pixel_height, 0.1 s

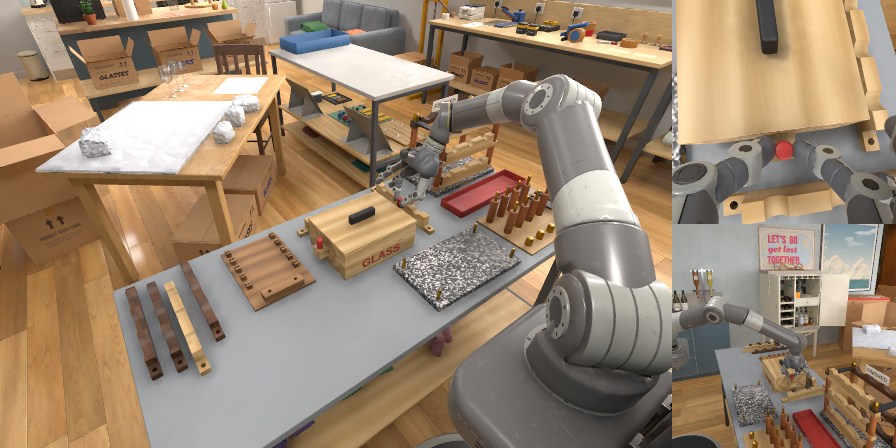R 188 663 974, -46 88 -14, -39 -5 92, 14, tips 0 -20 176, 30 100 174, 0 17 178, -30 101 173. Base. Camera 784, -2 62 79, 100 3 0

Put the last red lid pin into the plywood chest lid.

R400198116500500500486t500504499i500500500m500493498r500500500 B500500500
